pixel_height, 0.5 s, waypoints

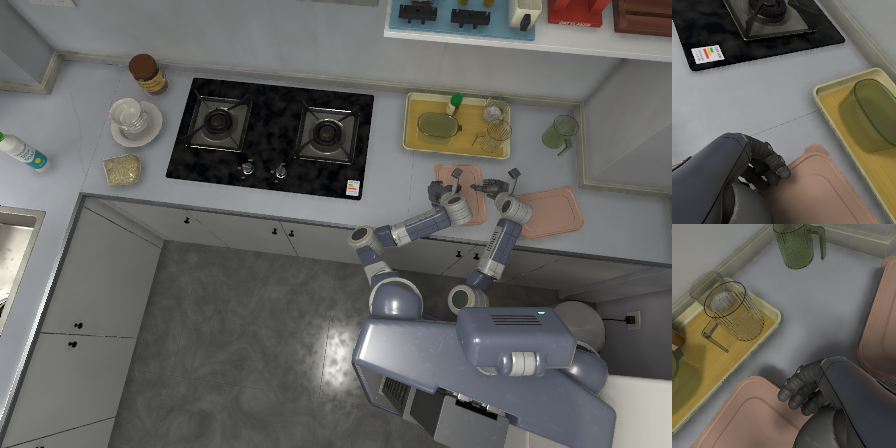R 456 1293 540, -60 63 49, 80 46 38, 53, tips 15 13 124, 21 81 125, 4 81 126, -13 81 121, -27 84 109. L 349 1293 538, 58 65 49, 82 -47 -34, 49, tips 15 -16 124, 21 -79 125, 4 -81 125, -12 -82 122, -28 -84 110. Base. Camera 1422, -3 95 30, 100 3 0

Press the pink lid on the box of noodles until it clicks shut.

R474187104500500500501t500499500i500500500m500500499r500500500l500501500 L449188105503500500505t500503500i500498500m500500500r500500500l500500500 B501500500
